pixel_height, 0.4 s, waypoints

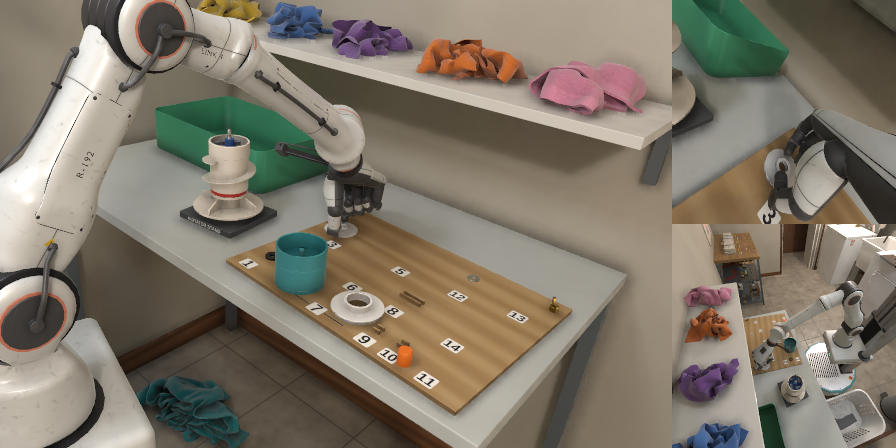R 58 557 1106, 2 100 3, 33 -4 94, 17, tips 24 40 155, 24 94 157, 9 62 105, -14 57 93, -30 55 85. Base. Camera 572, 4 44 90, 100 -8 0

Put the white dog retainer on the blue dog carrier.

R340227015500500500492t500505500i501491500m500500500l500500500 B500500500
